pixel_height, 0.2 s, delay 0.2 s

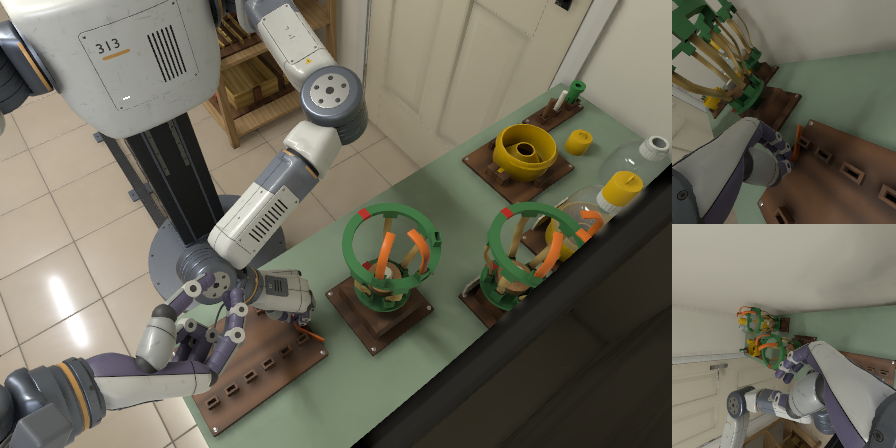R -119 431 190, 33 6 94, 67 68 -28, 17, tips 15 31 124, 24 63 125, 6 63 125, -10 40 66, -21 40 59. L -75 796 300, 5 100 2, -99 5 -14, 0, tips 15 -41 124, 22 -54 125, 6 -53 125, -10 -41 58, -21 -40 53. Base. Camera 812, 0 85 53, 100 0 0

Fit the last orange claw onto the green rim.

R217292380t500500500i500500500m500500500r500499500l500500500 L292307060497500503500t506461476i496521489m498520487r500500498l500499498 B500500500
